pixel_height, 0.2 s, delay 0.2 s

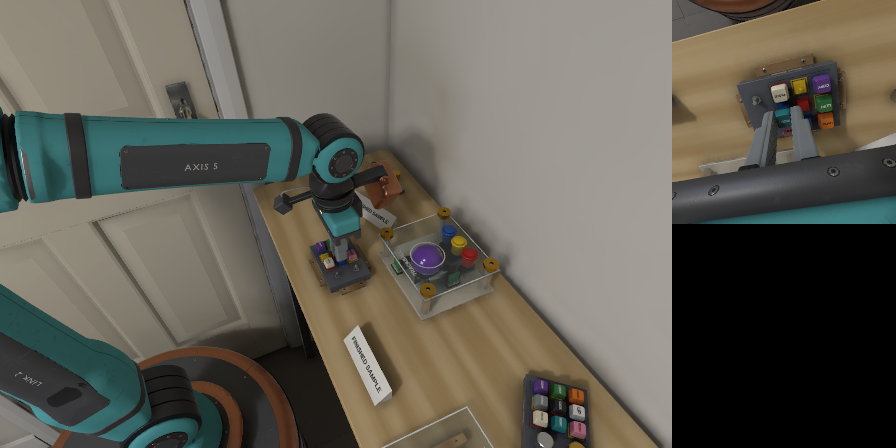R -35 575 512, 0 100 -1, -38 1 92, 16. Camera 632, -5 70 71, 100 7 0

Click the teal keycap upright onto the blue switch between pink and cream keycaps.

R338250052501500500484
